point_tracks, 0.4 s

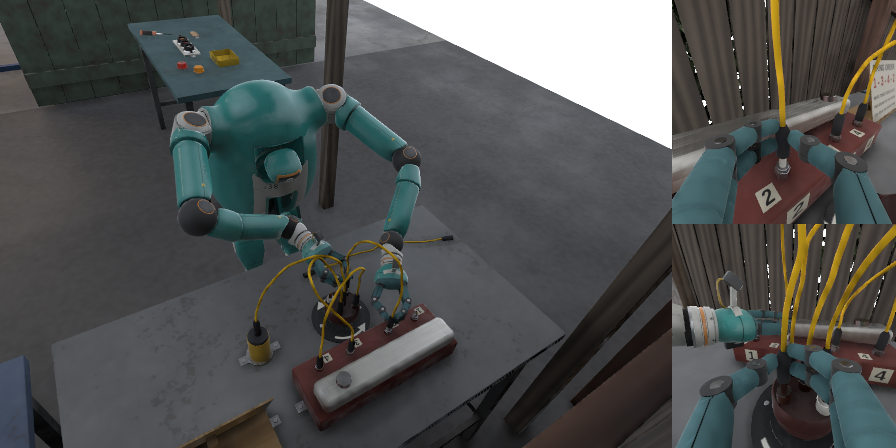R 24 148 1141, 70 59 -39, -69 42 -59, 9, tips 0 -14 145, 12 11 146, -12 12 146. L 143 238 1065, -9 78 -62, -100 -8 4, 8, tips 0 12 143, 12 -13 146, -12 -13 146. Base. Camera 1006, 6 -74 -67
0: (314.2, 249.7, 1.188)
1: (347.3, 274.0, 1.149)
2: (340.2, 279.2, 1.132)
3: (0.000, -0.014, 0.145)
4: (0.012, 0.011, 0.146)
5: (-0.012, 0.012, 0.146)
10: (390.3, 275.3, 1.140)
11: (384.8, 314.6, 1.065)
12: (395.6, 315.5, 1.064)
13: (0.000, 0.012, 0.143)
14: (0.012, -0.013, 0.146)
15: (-0.012, -0.013, 0.146)
base: (0.000, 0.000, 0.000)

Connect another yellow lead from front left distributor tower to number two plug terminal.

0: (314.2, 252.4, 1.195)
1: (346.0, 277.4, 1.154)
2: (341.2, 281.0, 1.142)
3: (0.000, 0.004, 0.136)
4: (0.012, -0.003, 0.140)
5: (-0.012, -0.003, 0.140)
10: (390.0, 278.0, 1.146)
11: (386.1, 317.3, 1.071)
12: (393.8, 318.0, 1.071)
13: (0.000, -0.004, 0.135)
14: (0.012, 0.002, 0.140)
15: (-0.012, 0.001, 0.140)
